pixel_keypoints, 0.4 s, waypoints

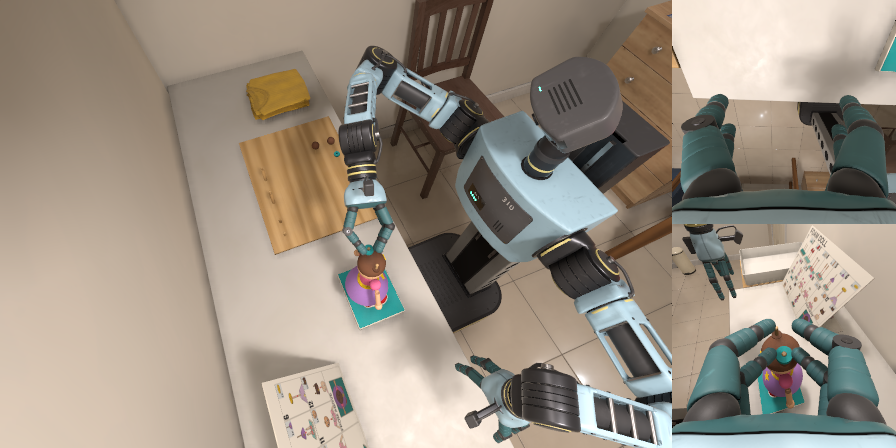R 69 46 666, 11 99 2, -99 11 -3, 16, tips 19 -16 131, 19 16 131, -19 17 131, -19 -16 131. L 297 341 644, 2 46 89, -39 -82 43, 112, tips 19 66 131, 19 -66 131, -19 -66 131, -19 66 131. Base. Camera 945, -2 -46 -89

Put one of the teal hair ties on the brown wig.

R526447507539532508525534508t500500500i500500500m500495498r500505499 L677757500630706500669810500 B500500500
